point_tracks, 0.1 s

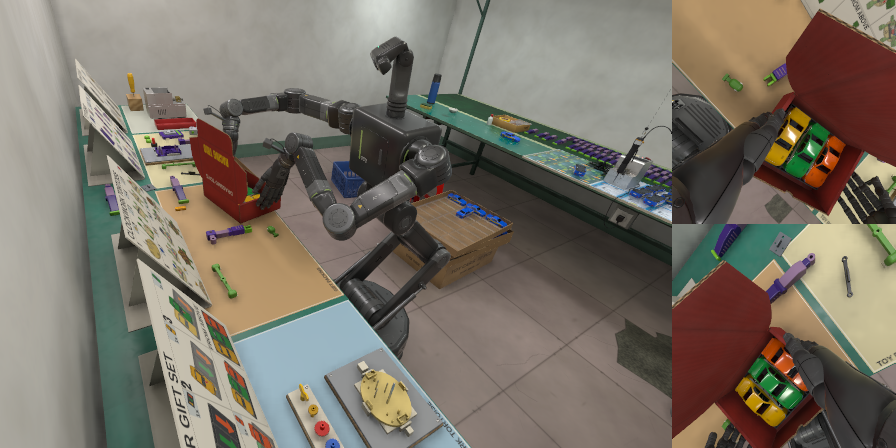R -396 -225 1341, 45 82 -35, -65 57 51, 28, tips 55 104 74, 27 141 100, 4 153 102, -17 145 97, -40 121 88. L -275 -166 1279, -69 -5 73, 10 -100 3, 30, tips 56 -103 74, 27 -144 97, 4 -153 101, -18 -145 97, -40 -123 85. Base. Camera 720, 12 -83 -54
0: (220.2, 140.4, 1.383)
1: (233.8, 159.7, 1.329)
2: (227.5, 167.9, 1.353)
3: (0.055, 0.104, 0.074)
4: (0.027, 0.141, 0.100)
5: (0.004, 0.153, 0.102)
6: (-0.017, 0.145, 0.097)
7: (-0.040, 0.121, 0.088)
10: (277.9, 175.5, 1.192)
11: (259.8, 170.3, 1.280)
12: (258.3, 184.0, 1.278)
13: (0.056, -0.103, 0.074)
14: (0.027, -0.144, 0.097)
15: (0.004, -0.153, 0.101)
16: (-0.018, -0.145, 0.097)
17: (-0.040, -0.123, 0.085)
base: (0.000, 0.000, 0.000)

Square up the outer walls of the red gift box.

0: (221.5, 141.3, 1.378)
1: (235.3, 160.7, 1.324)
2: (228.9, 168.9, 1.348)
4: (0.027, 0.143, 0.097)
7: (-0.039, 0.123, 0.085)
10: (276.4, 174.5, 1.197)
11: (258.4, 169.4, 1.285)
12: (257.0, 183.2, 1.283)
13: (0.056, -0.104, 0.074)
14: (0.027, -0.143, 0.097)
15: (0.004, -0.154, 0.101)
17: (-0.039, -0.123, 0.085)
